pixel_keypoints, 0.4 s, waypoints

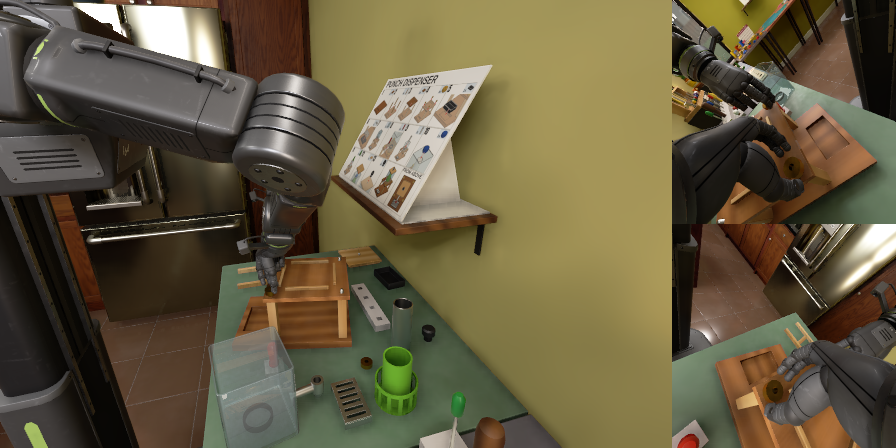R -147 134 732, 7 96 29, -50 -22 84, 37, tips 12 14 105, 20 65 105, 5 64 105, -8 34 55, -18 33 50. L -153 77 880, 1 90 44, -9 -44 90, 38, tips 12 -14 104, 20 -64 105, 5 -64 106, -8 -34 55, -18 -33 50. Base. Camera 549, -2 -93 -36

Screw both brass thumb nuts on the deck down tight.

R428520506436599523432592487t501512498i499492499m500492499r500500499l500500500 L439487503444544488444552518t501486498i500508499m500510498l500500499 B500500500
